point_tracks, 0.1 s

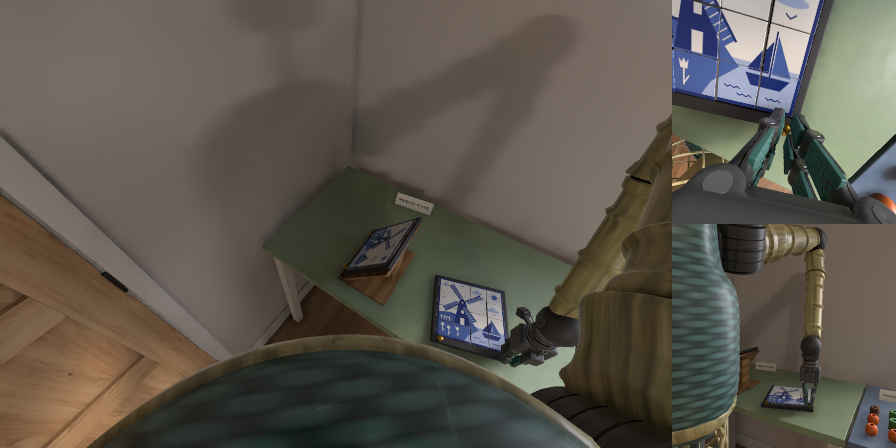R 487 365 776, 1 64 77, 94 25 -22, 11. Camera 883, 0 -64 -77
0: (532.3, 340.4, 0.683)
1: (503.4, 351.9, 0.779)
2: (515.4, 355.8, 0.772)

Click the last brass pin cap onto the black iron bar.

0: (530.9, 339.1, 0.686)
1: (504.3, 351.3, 0.781)
2: (512.1, 353.8, 0.776)
